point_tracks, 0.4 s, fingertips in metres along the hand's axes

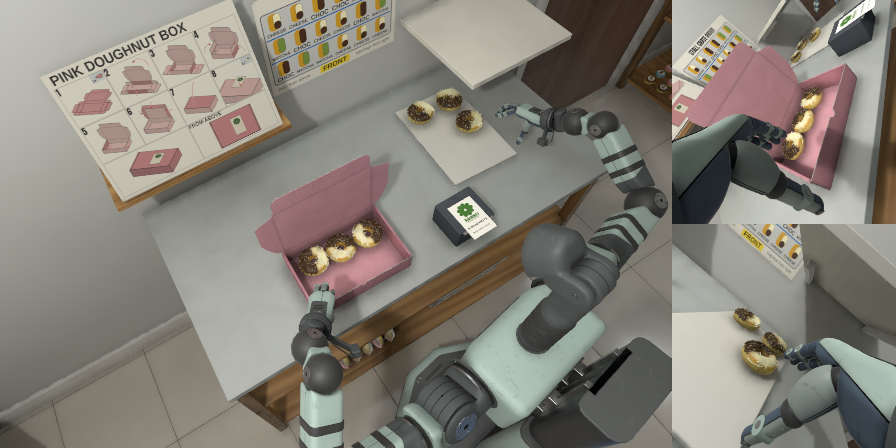R 514 -287 1403, -32 33 89, -53 -84 12, 81, tips 12 -12 102, 18 89 104, 3 92 104, -10 92 101. L -16 198 1072, 7 33 94, -7 94 -33, 79, tips 13 7 104, 18 -84 106, 3 -85 106, -11 -86 102. Base. Camera 1987, -7 -50 -86
0: (536.0, 104.3, 1.296)
1: (517.4, 140.4, 1.397)
2: (498.1, 112.8, 1.409)
3 thumb: (0.012, -0.012, 0.102)
4 index: (0.018, 0.089, 0.104)
5 middle: (0.003, 0.092, 0.104)
6 ring: (-0.010, 0.092, 0.101)
10: (322.5, 300.4, 0.959)
11: (326.2, 331.9, 1.056)
12: (329.3, 288.5, 1.088)
13 thumb: (0.013, 0.007, 0.104)
14 index: (0.018, -0.084, 0.106)
15 middle: (0.003, -0.085, 0.106)
16 ring: (-0.011, -0.086, 0.102)
base: (0.000, 0.000, 0.000)

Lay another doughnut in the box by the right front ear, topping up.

0: (514.4, 101.4, 1.341)
1: (495.9, 135.0, 1.445)
2: (478.7, 107.2, 1.451)
4 index: (0.018, 0.091, 0.103)
5 middle: (0.003, 0.093, 0.105)
6 ring: (-0.010, 0.093, 0.101)
10: (322.2, 300.4, 0.960)
11: (325.9, 331.9, 1.056)
12: (329.0, 288.6, 1.089)
13 thumb: (0.013, 0.006, 0.105)
14 index: (0.018, -0.086, 0.105)
15 middle: (0.003, -0.084, 0.106)
